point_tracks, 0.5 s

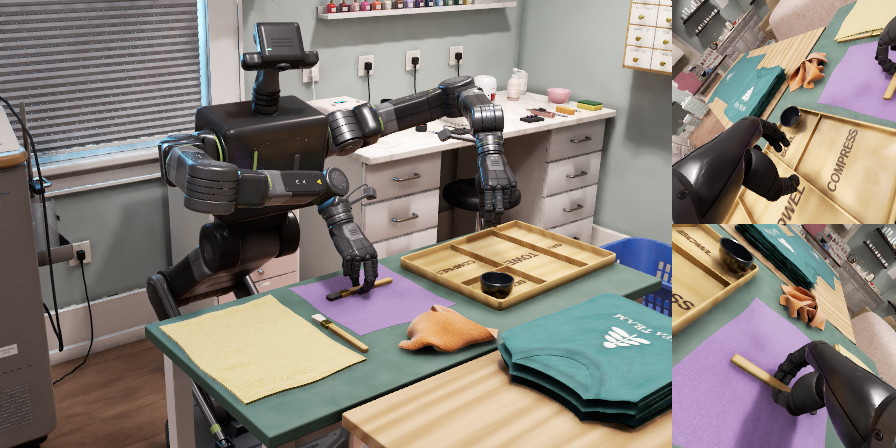R 52 131 1753, -1 94 34, 57 29 -77, 11, tips 15 32 124, 24 58 126, 7 58 126, -10 42 56, -22 41 51. L 337 -15 1833, -1 94 35, -11 -34 93, 43, tips 15 -18 124, 23 -76 125, 6 -76 125, -10 -40 66, -21 -39 60. Base. Camera 738, 1 -94 -34
0: (360.9, 231.9, 1.712)
1: (355.2, 282.1, 1.765)
2: (363.8, 287.1, 1.741)
3: (0.015, 0.032, 0.124)
4: (0.024, 0.058, 0.126)
5: (0.007, 0.058, 0.126)
6: (-0.010, 0.042, 0.056)
7: (-0.022, 0.041, 0.051)
10: (489.8, 164.4, 1.792)
11: (482.1, 211.5, 1.862)
12: (490.1, 221.0, 1.804)
13: (0.015, -0.018, 0.124)
14: (0.023, -0.076, 0.125)
15: (0.006, -0.076, 0.125)
16: (-0.010, -0.040, 0.066)
17: (-0.021, -0.039, 0.060)
base: (0.000, 0.000, 0.000)

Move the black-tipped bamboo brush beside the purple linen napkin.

0: (360.8, 231.9, 1.711)
1: (353.7, 281.2, 1.769)
2: (365.4, 288.0, 1.737)
3: (0.015, 0.027, 0.124)
4: (0.023, 0.065, 0.126)
5: (0.007, 0.065, 0.126)
6: (-0.010, 0.042, 0.059)
7: (-0.022, 0.040, 0.054)
10: (489.8, 164.4, 1.792)
11: (482.1, 211.5, 1.863)
12: (490.1, 221.0, 1.804)
13: (0.015, -0.017, 0.124)
